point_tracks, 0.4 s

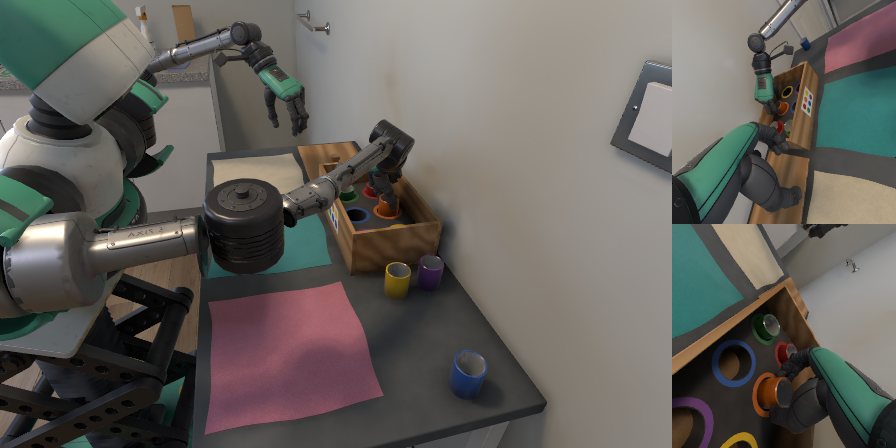R 117 -57 898, 31 73 61, -27 -55 79, 38, tips 14 19 124, 24 71 125, 6 73 125, -10 43 56, -22 42 51. L -122 -240 962, 5 77 63, -80 -35 48, 54, tips 15 -12 124, 24 -81 125, 6 -81 125, -10 -41 66, -21 -40 59. Base. Camera 1312, 2 -82 -56
0: (373.1, 154.4, 0.825)
1: (391.2, 204.6, 0.875)
2: (381.6, 192.0, 0.921)
3: (0.014, 0.019, 0.124)
4: (0.024, 0.071, 0.125)
5: (0.006, 0.073, 0.125)
6: (-0.010, 0.043, 0.056)
7: (-0.022, 0.042, 0.051)
10: (278.7, 75.6, 0.886)
11: (274.3, 121.7, 0.980)
12: (296.9, 128.6, 0.944)
13: (0.015, -0.012, 0.124)
14: (0.024, -0.081, 0.125)
15: (0.006, -0.081, 0.125)
16: (-0.010, -0.041, 0.066)
17: (-0.021, -0.040, 0.059)
base: (0.000, 0.000, 0.000)

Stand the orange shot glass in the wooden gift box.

0: (373.0, 159.4, 0.831)
1: (389.7, 207.2, 0.888)
2: (382.7, 197.7, 0.922)
3: (0.016, 0.037, 0.120)
4: (0.023, 0.062, 0.123)
5: (0.006, 0.063, 0.122)
6: (-0.010, 0.043, 0.055)
7: (-0.021, 0.042, 0.051)
10: (278.6, 75.6, 0.886)
11: (274.2, 121.6, 0.980)
12: (296.8, 128.5, 0.944)
13: (0.015, -0.011, 0.124)
17: (-0.022, -0.040, 0.058)
